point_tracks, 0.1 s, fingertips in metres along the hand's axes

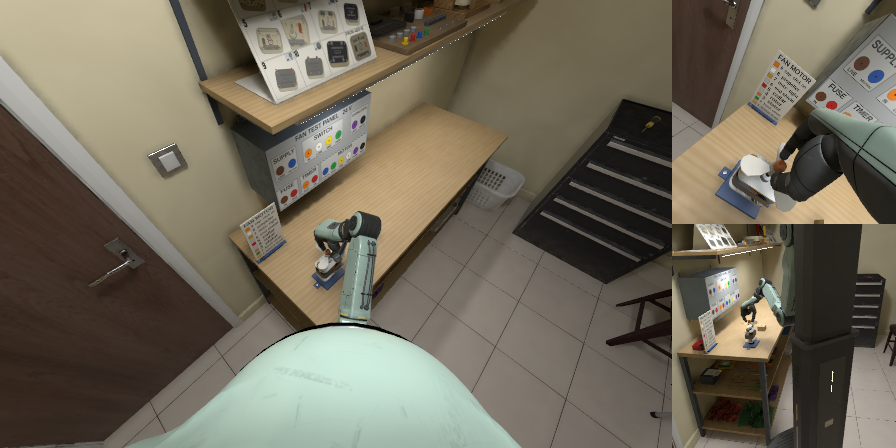R -28 94 905, 0 62 79, -74 -53 41, 12, tips 19 35 148, 20 79 150, 9 54 76, -13 52 67. Base. Head 5 52. Camera 956, 0 -61 -79
0: (326.2, 229.3, 0.810)
1: (330.4, 252.3, 0.898)
2: (323.8, 247.0, 0.911)
3 thumb: (0.019, 0.035, 0.148)
4 index: (0.020, 0.079, 0.150)
5 middle: (0.009, 0.054, 0.076)
6 ring: (-0.013, 0.052, 0.067)
base: (0.000, 0.000, 0.000)
head: (0.087, 0.908)

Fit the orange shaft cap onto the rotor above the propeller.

0: (326.2, 226.9, 0.802)
1: (330.5, 250.5, 0.890)
2: (323.6, 245.0, 0.904)
3 thumb: (0.020, 0.034, 0.148)
5 middle: (0.009, 0.053, 0.081)
6 ring: (-0.013, 0.049, 0.075)
head: (0.089, 0.908)
